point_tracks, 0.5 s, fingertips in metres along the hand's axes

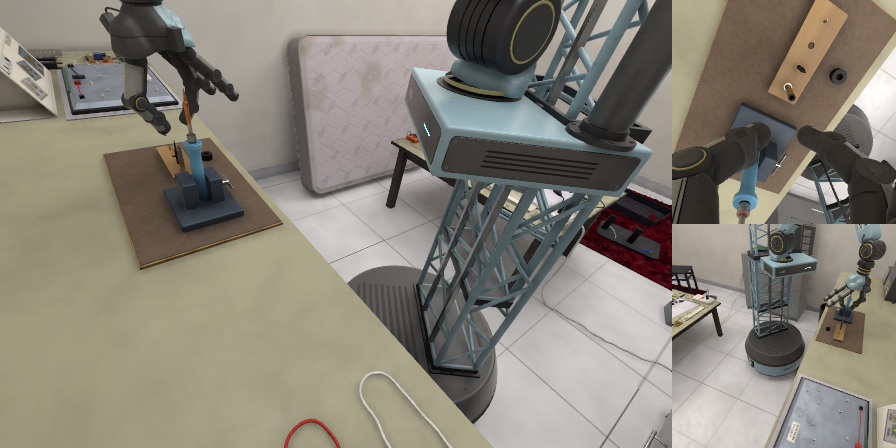R -296 -194 599, -6 75 66, 49 -55 68, 25, tips 0 -25 176, 30 123 158, 0 23 178, -30 124 157. Camera 1209, 10 -78 -61
0: (152.5, 43.1, 0.520)
1: (161.9, 120.5, 0.584)
2: (182.3, 112.3, 0.614)
3 thumb: (0.000, -0.025, 0.176)
4 index: (0.030, 0.123, 0.158)
5 middle: (0.000, 0.023, 0.178)
6 ring: (-0.030, 0.124, 0.157)

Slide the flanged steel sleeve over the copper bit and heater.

0: (161.1, 85.7, 0.580)
1: (168.4, 151.6, 0.644)
2: (186.7, 142.7, 0.674)
4 index: (0.030, 0.125, 0.157)
6 ring: (-0.030, 0.125, 0.157)
